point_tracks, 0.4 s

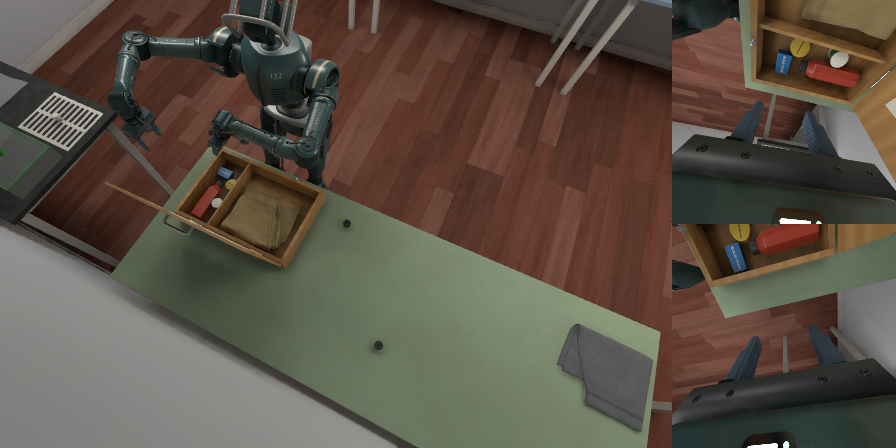R -714 -325 1360, 2 41 91, -44 82 -36, 66. L -455 -304 1377, -35 20 91, -43 83 -35, 56. Base. Camera 2235, -1 -40 -91
0: (134.1, 118.0, 1.250)
1: (157.8, 131.1, 1.375)
2: (143.8, 147.5, 1.344)
10: (221.0, 132.2, 1.267)
11: (213.9, 152.9, 1.364)
12: (224.6, 138.4, 1.390)
base: (0.000, 0.000, 0.000)

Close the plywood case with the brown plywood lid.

0: (132.3, 115.8, 1.240)
1: (156.3, 129.2, 1.364)
2: (142.2, 145.6, 1.333)
10: (219.9, 129.9, 1.256)
11: (212.9, 151.0, 1.352)
12: (223.6, 136.3, 1.379)
